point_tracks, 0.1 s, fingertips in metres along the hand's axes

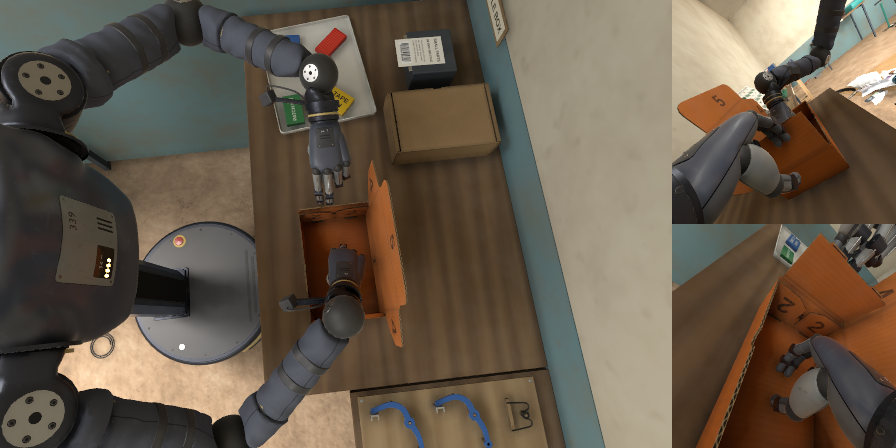R 6 105 885, 1 24 97, 5 -97 24, 31, tips 12 20 124, 23 65 124, 6 66 124, -10 43 57, -22 42 51. L -26 -75 811, 5 63 78, -11 -77 63, 47, tips 15 -16 124, 24 -78 125, 6 -77 125, -10 -41 66, -21 -39 59. Base. Camera 902, 0 -23 -97
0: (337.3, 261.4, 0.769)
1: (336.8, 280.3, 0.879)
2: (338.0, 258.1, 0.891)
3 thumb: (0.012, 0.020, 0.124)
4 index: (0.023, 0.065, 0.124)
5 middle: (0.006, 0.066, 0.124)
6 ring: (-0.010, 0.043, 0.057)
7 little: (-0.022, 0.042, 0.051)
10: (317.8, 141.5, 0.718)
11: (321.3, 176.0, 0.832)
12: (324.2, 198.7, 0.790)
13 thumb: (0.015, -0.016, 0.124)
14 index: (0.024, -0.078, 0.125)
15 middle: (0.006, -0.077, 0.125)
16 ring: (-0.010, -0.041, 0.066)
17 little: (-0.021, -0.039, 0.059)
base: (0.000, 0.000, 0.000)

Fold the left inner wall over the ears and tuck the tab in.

0: (337.5, 263.5, 0.788)
1: (336.5, 278.0, 0.900)
2: (337.3, 262.4, 0.909)
3 thumb: (0.016, 0.029, 0.123)
4 index: (0.024, 0.068, 0.125)
5 middle: (0.006, 0.067, 0.124)
6 ring: (-0.010, 0.042, 0.059)
7 little: (-0.021, 0.041, 0.053)
10: (320.9, 155.6, 0.721)
11: (323.8, 187.4, 0.835)
12: (326.9, 211.0, 0.794)
13 thumb: (0.015, -0.016, 0.125)
15 middle: (0.006, -0.078, 0.126)
16 ring: (-0.010, -0.040, 0.066)
17 little: (-0.021, -0.040, 0.060)
